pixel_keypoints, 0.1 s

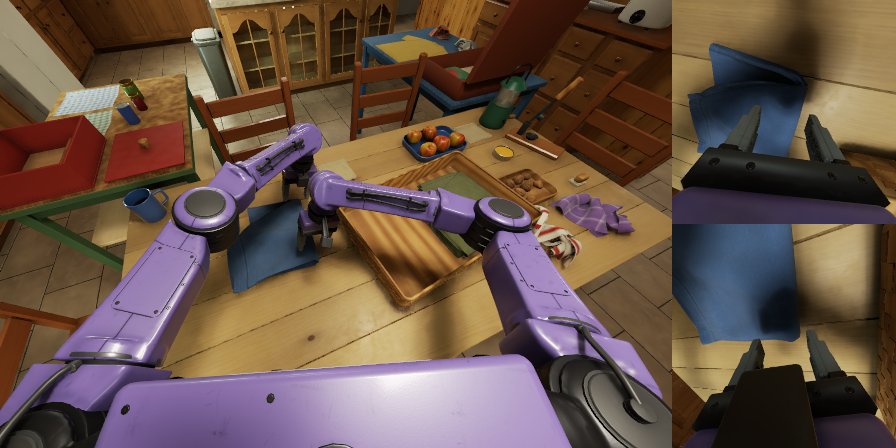R -68 54 649, -24 62 75, 91 -12 40, 62. L -135 -97 753, -25 62 74, 91 -12 40, 62. Base. Camera 652, 0 -57 -82

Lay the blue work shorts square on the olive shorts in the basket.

R483487504462531504489524503 L464414501471455501447458501 B500500500
